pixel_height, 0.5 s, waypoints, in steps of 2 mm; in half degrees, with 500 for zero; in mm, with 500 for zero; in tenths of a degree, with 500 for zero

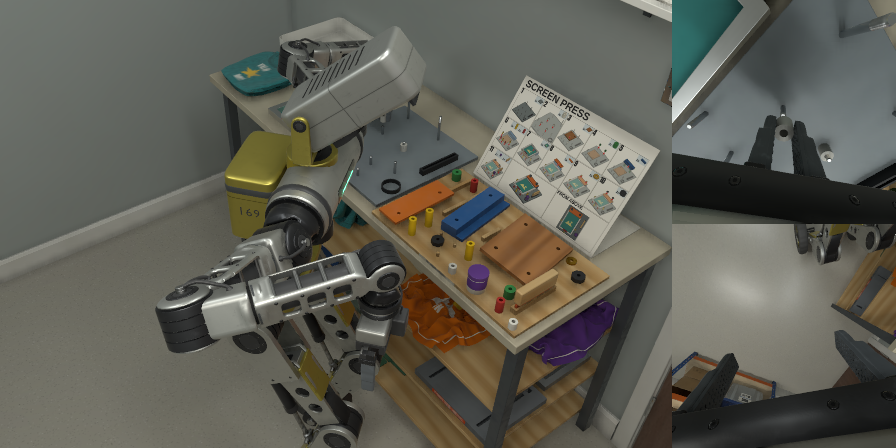R 61 961 753, 0 100 0, 28 0 96, 110. L 132 1172 1796, 0 100 0, 93 0 -36, 19. Base. Camera 2051, 0 66 75, 100 1 0

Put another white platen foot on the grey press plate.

R376354545 L382116436501500500494 B500500500
